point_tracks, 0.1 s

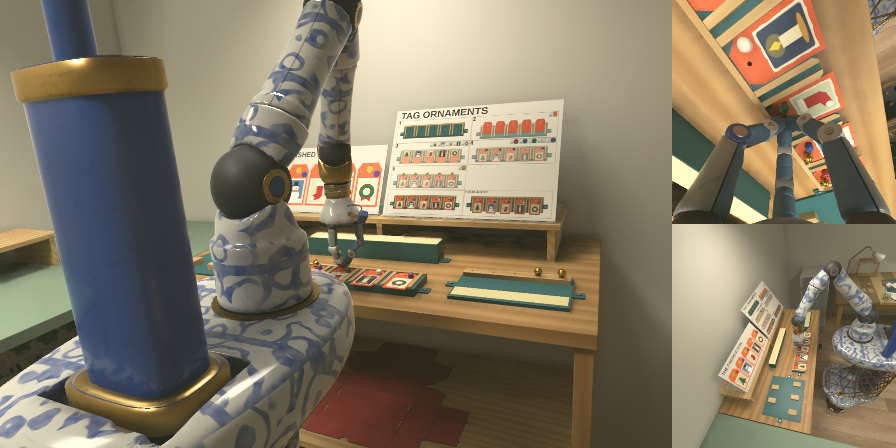R 17 82 1134, 9 97 24, -100 10 -2, 0, tips 0 -7 146, 9 5 147, -6 5 147. Base. Camera 1248, -9 -97 -24
0: (338.1, 207.8, 1.104)
1: (347.0, 258.2, 1.134)
2: (338.1, 259.0, 1.133)
3: (0.000, -0.007, 0.146)
4: (0.009, 0.005, 0.147)
5: (-0.006, 0.005, 0.147)
base: (0.000, 0.000, 0.000)

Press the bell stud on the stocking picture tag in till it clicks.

0: (339.0, 214.4, 1.108)
1: (347.8, 264.6, 1.137)
2: (339.0, 265.4, 1.136)
3: (0.000, -0.001, 0.144)
4: (-0.001, -0.001, 0.143)
5: (0.003, -0.002, 0.142)
